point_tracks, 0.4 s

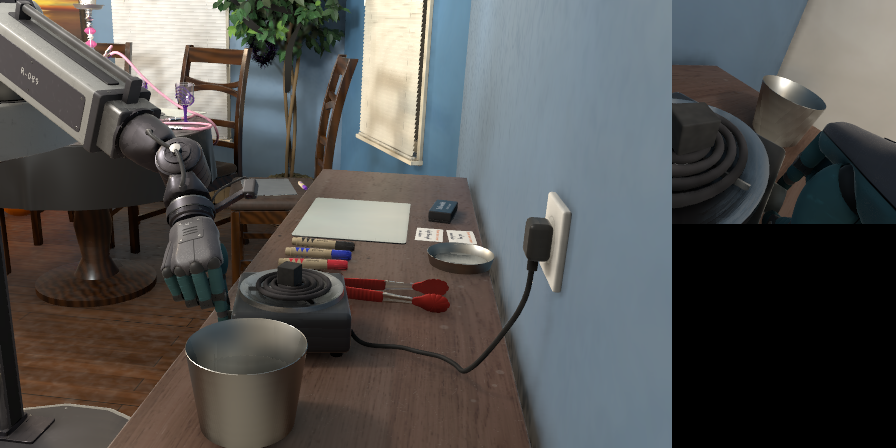R -146 120 842, 25 96 12, 7 10 -99, 5, tips 15 29 122, 15 65 123, 7 33 71, -8 29 64, -17 31 57. Camera 404, 3 -96 -29
0: (197.2, 226.9, 0.827)
1: (223.9, 313.2, 0.854)
2: (221.9, 317.9, 0.829)
3: (0.015, 0.029, 0.122)
4: (0.015, 0.065, 0.123)
5: (0.007, 0.033, 0.071)
6: (-0.008, 0.029, 0.064)
7: (-0.017, 0.031, 0.057)

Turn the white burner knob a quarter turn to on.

0: (190.7, 232.7, 0.799)
1: (223.4, 311.7, 0.850)
2: (221.8, 319.1, 0.831)
3: (0.016, 0.045, 0.117)
4: (0.017, 0.050, 0.120)
5: (0.007, 0.033, 0.070)
6: (-0.008, 0.029, 0.062)
